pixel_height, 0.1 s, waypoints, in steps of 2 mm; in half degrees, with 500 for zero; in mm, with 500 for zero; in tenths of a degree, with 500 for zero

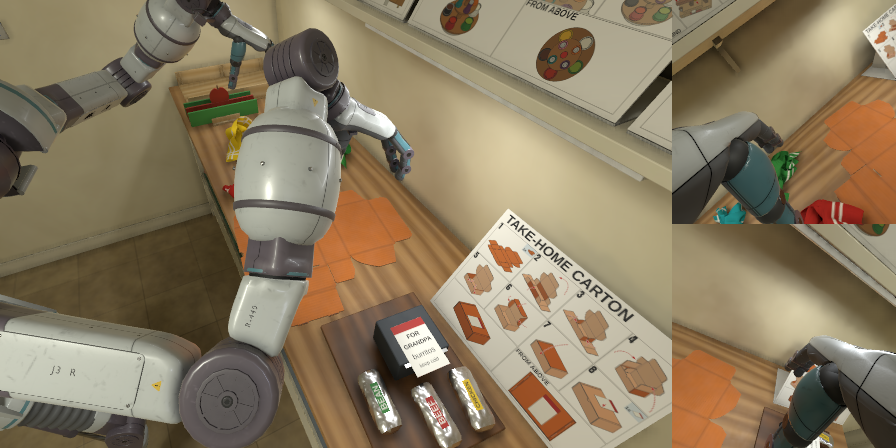R 60 430 579, 0 100 0, 97 0 25, 119, tips 21 -14 152, 30 130 154, 6 130 155. L -213 439 1011, 0 100 0, -97 0 -25, 119, tips 21 14 152, 30 -130 154, 6 -130 154. Base. Camera 1659, 1 70 71, 100 -2 0

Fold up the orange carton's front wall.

R362171614500500500500 L257080609500500500500 B496517492
